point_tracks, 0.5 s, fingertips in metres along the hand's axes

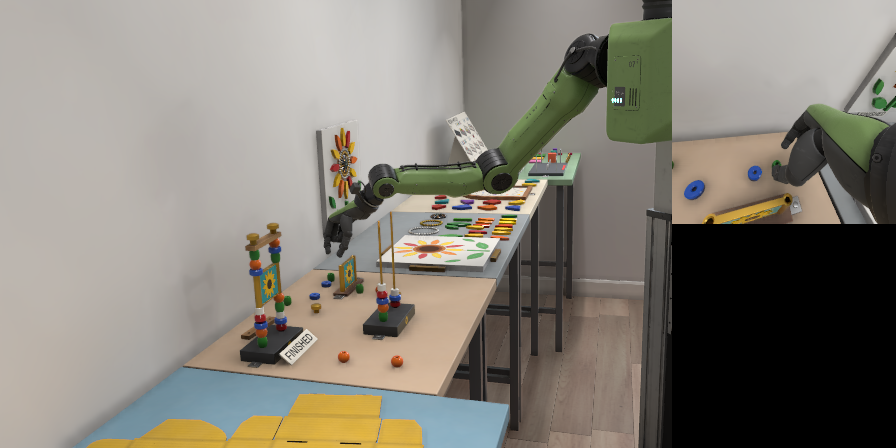R -4 67 1814, -23 97 -1, -61 -14 78, 17, tips 14 25 124, 15 70 125, 6 43 73, -10 40 66. Base. Camera 554, -6 -97 -22
0: (344.2, 203.7, 1.816)
1: (337.8, 250.7, 1.800)
2: (328.9, 248.3, 1.829)
3 thumb: (0.014, 0.025, 0.124)
4 index: (0.015, 0.070, 0.125)
5 middle: (0.006, 0.043, 0.073)
6 ring: (-0.010, 0.040, 0.066)
base: (0.000, 0.000, 0.000)

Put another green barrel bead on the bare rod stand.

0: (346.4, 215.0, 1.839)
1: (339.6, 261.5, 1.823)
2: (331.0, 258.9, 1.852)
3 thumb: (0.015, 0.025, 0.124)
